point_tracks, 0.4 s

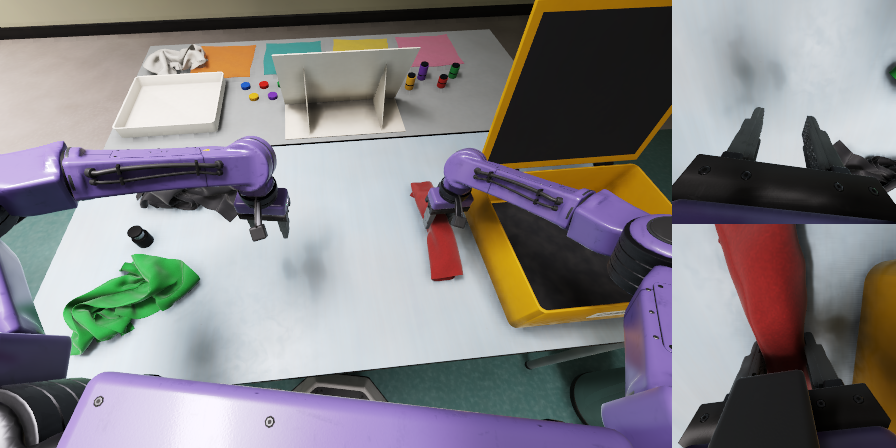R 275 -7 808, 0 54 84, 99 -9 6, 48. L -141 13 662, 0 54 84, -100 -5 4, 49. Base. Head 6 57. Camera 706, 0 -54 -84
0: (450.9, 193.0, 0.707)
1: (424.0, 221.6, 0.806)
2: (448.4, 219.4, 0.810)
10: (259.8, 195.6, 0.560)
11: (256.0, 228.0, 0.663)
12: (286.8, 229.7, 0.660)
base: (0.000, 0.000, 0.000)
head: (0.098, 1.001)

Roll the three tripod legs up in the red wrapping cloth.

0: (451.2, 193.8, 0.709)
1: (425.3, 222.2, 0.808)
2: (448.1, 220.1, 0.812)
10: (259.8, 195.7, 0.560)
11: (256.0, 228.1, 0.663)
12: (286.8, 229.8, 0.660)
head: (0.095, 0.998)
